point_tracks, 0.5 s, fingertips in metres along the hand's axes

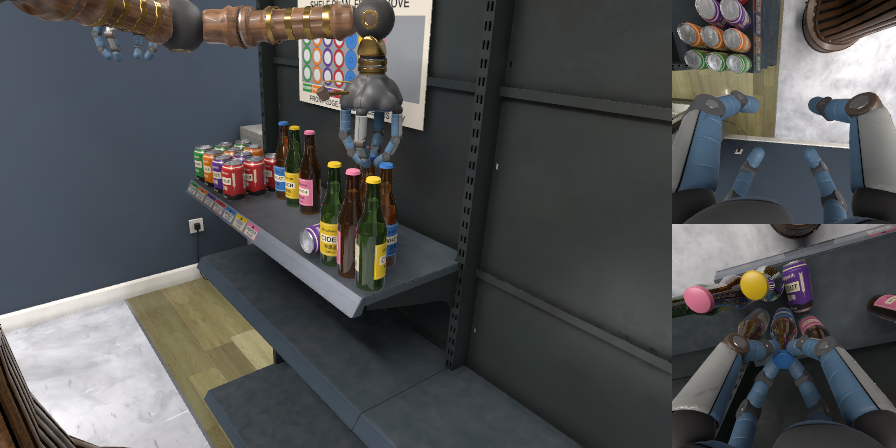R 73 -144 1090, -1 92 38, 39 -35 85, 19, tips 0 -20 177, 19 0 178, 0 18 177, -20 0 178. L -614 -501 1464, -1 93 38, -7 38 -92, 100, tips 0 60 179, 59 0 179, 0 -60 179, -59 0 179. Base. Camera 502, 1 -92 -38
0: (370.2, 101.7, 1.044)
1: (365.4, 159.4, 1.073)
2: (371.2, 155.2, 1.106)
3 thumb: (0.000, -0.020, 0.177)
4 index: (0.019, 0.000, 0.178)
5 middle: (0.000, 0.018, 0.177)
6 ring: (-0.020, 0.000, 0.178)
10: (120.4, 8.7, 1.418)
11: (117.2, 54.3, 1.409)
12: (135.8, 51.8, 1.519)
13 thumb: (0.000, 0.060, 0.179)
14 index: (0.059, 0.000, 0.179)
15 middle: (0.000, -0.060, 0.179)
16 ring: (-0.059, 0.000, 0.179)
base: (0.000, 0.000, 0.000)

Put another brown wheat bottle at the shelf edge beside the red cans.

0: (370.3, 70.7, 1.022)
1: (366.5, 129.9, 1.057)
2: (370.2, 127.7, 1.078)
3 thumb: (0.000, 0.004, 0.161)
4 index: (-0.020, 0.000, 0.148)
5 middle: (0.000, -0.019, 0.149)
6 ring: (0.020, 0.000, 0.149)
10: (120.3, 8.7, 1.418)
11: (117.1, 54.3, 1.408)
12: (135.8, 51.8, 1.519)
13 thumb: (0.000, 0.059, 0.179)
15 middle: (0.000, -0.059, 0.179)
